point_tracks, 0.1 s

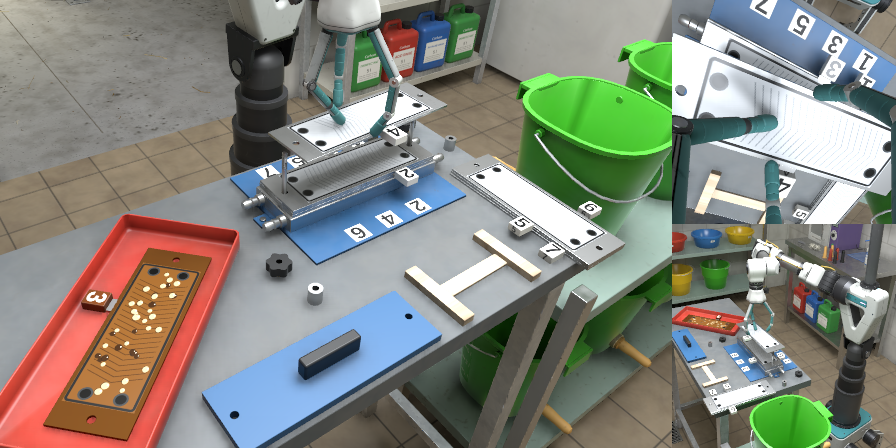R 19 -156 897, 2 73 68, 83 -39 40, 59, tips 0 -14 194, 46 11 199, -46 11 199. Base. Camera 587, 7 -77 -63
0: (348.0, 38.8, 0.816)
1: (325.5, 125.0, 0.882)
2: (370.2, 107.5, 0.913)
3: (0.000, -0.014, 0.194)
4: (0.046, 0.011, 0.199)
5: (-0.046, 0.011, 0.199)
base: (0.000, 0.000, 0.000)

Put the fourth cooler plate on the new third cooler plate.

0: (338.7, 41.6, 0.819)
1: (320.7, 124.6, 0.889)
2: (358.5, 111.6, 0.912)
4: (0.008, 0.005, 0.192)
5: (-0.007, 0.004, 0.191)
